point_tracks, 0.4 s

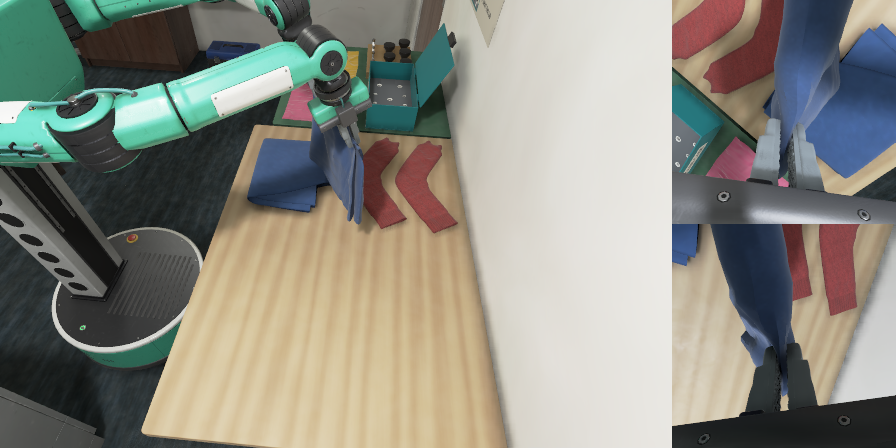R 34 -181 790, 29 51 81, 88 -47 -2, 7. L -42 -328 904, 26 52 81, -89 45 0, 8. Base. Camera 804, 3 -63 -77
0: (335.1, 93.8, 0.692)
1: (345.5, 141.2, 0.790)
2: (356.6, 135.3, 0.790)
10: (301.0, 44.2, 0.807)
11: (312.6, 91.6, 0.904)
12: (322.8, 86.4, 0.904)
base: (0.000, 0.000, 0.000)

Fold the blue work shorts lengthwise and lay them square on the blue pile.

0: (330.4, 83.5, 0.720)
1: (346.3, 130.1, 0.814)
2: (356.5, 125.2, 0.810)
10: (313.3, 35.0, 0.842)
11: (327.4, 81.1, 0.936)
12: (336.3, 76.9, 0.932)
